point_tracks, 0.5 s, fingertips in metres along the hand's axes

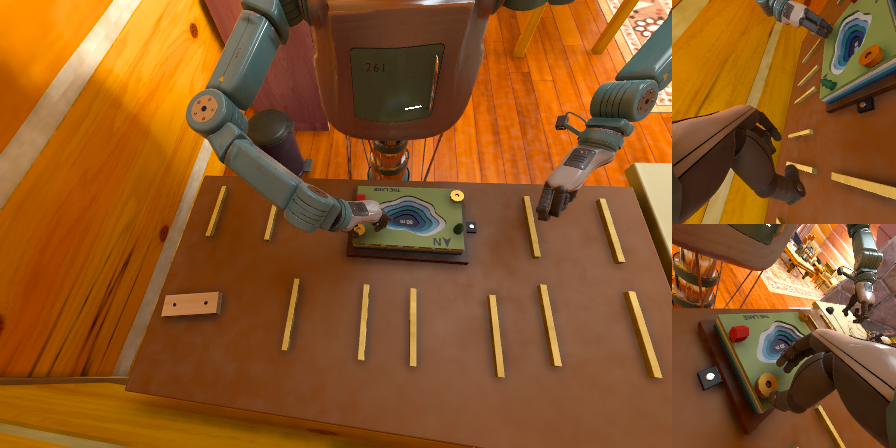R 68 11 709, 12 45 88, 94 -34 4, 37, tips 10 22 123, 24 75 125, 6 75 125. L 441 -19 607, 16 80 58, 81 -44 39, 28, tips 16 -17 107, 16 -76 107, 6 -43 74. Base. Camera 722, -12 -45 -89
0: (361.7, 201.9, 0.603)
1: (352.5, 232.0, 0.708)
2: (375.1, 223.7, 0.711)
3 thumb: (0.010, 0.022, 0.123)
4 index: (0.024, 0.075, 0.125)
5 middle: (0.006, 0.075, 0.125)
10: (569.3, 159.1, 0.538)
11: (558.5, 208.8, 0.616)
12: (546.0, 218.9, 0.598)
13 thumb: (0.016, -0.017, 0.107)
14 index: (0.016, -0.076, 0.107)
15 middle: (0.006, -0.043, 0.074)
base: (0.000, 0.000, 0.000)

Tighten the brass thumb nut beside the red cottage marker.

0: (357.1, 196.3, 0.612)
1: (347.7, 227.1, 0.717)
2: (372.0, 218.3, 0.720)
3 thumb: (0.015, 0.018, 0.124)
4 index: (0.023, 0.075, 0.125)
10: (569.2, 159.2, 0.538)
11: (558.4, 208.7, 0.616)
12: (546.0, 219.0, 0.598)
